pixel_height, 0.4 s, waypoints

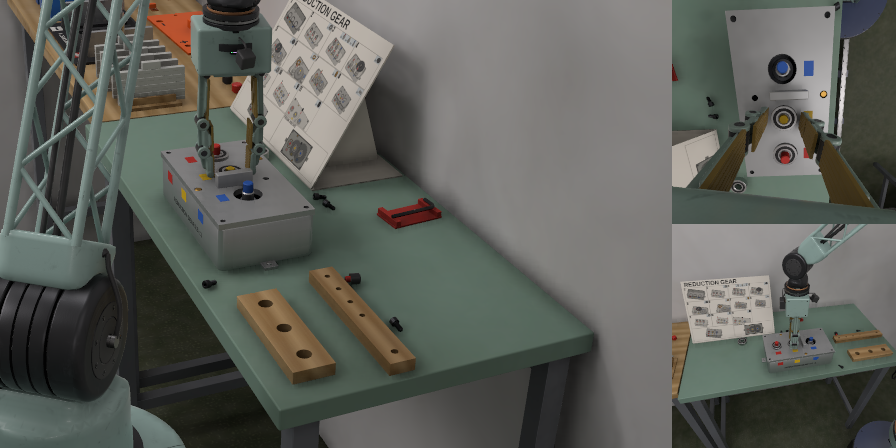R -139 756 1669, 0 100 0, -96 0 -27, 57. Base. Camera 869, 2 46 89, 100 -5 0

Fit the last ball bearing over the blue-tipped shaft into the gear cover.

R232129156500499500500 B500500500
